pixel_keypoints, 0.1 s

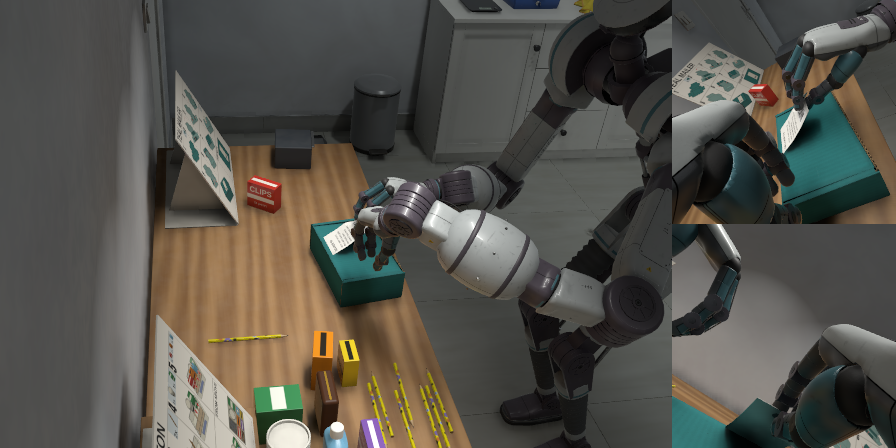R 70 -10 1819, -79 60 14, -55 -58 -61, 0, tips 21 52 153, 30 68 154, 6 67 155. L 82 72 1652, -11 77 62, 46 60 -66, 20, tips 21 -38 153, 30 -79 155, 6 -78 155. Base. Camera 1147, 7 -83 -56

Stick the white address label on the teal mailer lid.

R568451503532500504528493504t501512496i499493498m500495498 L534471522531541522524527519t500499500i500500500 B500500500
